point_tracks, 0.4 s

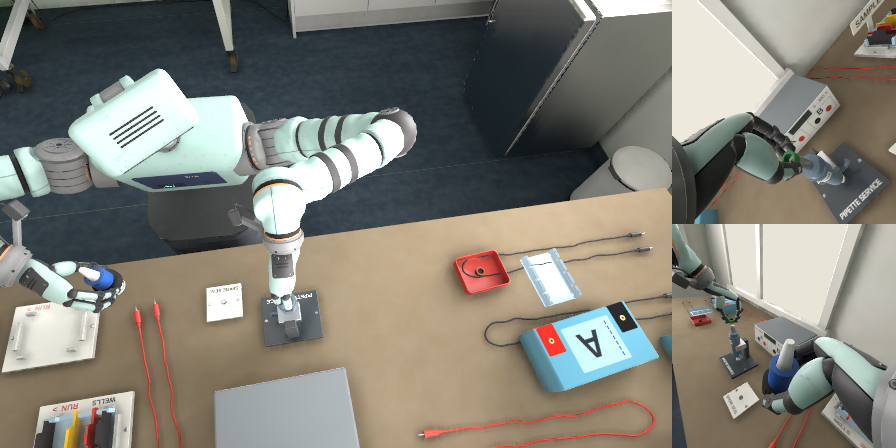R -392 98 646, 48 4 88, 59 72 -36, 37, tips 12 14 105, 18 63 105, 4 64 106. L -96 125 692, -3 46 89, -10 -89 45, 14, tips 13 -24 105, 19 -50 106, 3 -52 105. Base. Camera 875, 3 -46 -89
0: (20.8, 287.9, 0.541)
1: (99.6, 267.6, 0.656)
2: (112.0, 293.7, 0.636)
3: (0.012, 0.014, 0.105)
4: (0.018, 0.063, 0.105)
5: (0.004, 0.064, 0.106)
10: (275.4, 268.4, 0.585)
11: (282.2, 282.4, 0.700)
12: (282.9, 300.4, 0.684)
13: (0.013, -0.024, 0.105)
14: (0.019, -0.050, 0.106)
15: (0.003, -0.052, 0.105)
base: (0.000, 0.000, 0.000)

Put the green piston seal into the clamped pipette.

0: (20.6, 287.9, 0.541)
1: (101.0, 271.0, 0.654)
2: (110.0, 290.0, 0.639)
3: (0.013, 0.022, 0.104)
4: (0.017, 0.058, 0.105)
5: (0.004, 0.061, 0.105)
10: (275.1, 268.9, 0.589)
11: (282.1, 286.3, 0.700)
12: (282.6, 297.1, 0.691)
13: (0.014, -0.033, 0.103)
14: (0.018, -0.043, 0.104)
15: (0.003, -0.049, 0.104)
